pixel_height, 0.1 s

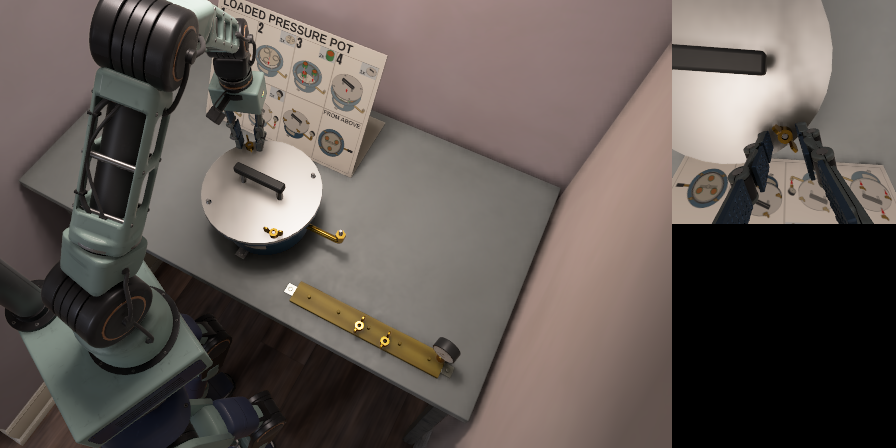R -186 927 708, 0 100 -1, -99 0 16, 32. Camera 1072, 0 88 48, 100 0 0

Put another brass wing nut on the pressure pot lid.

R248138148
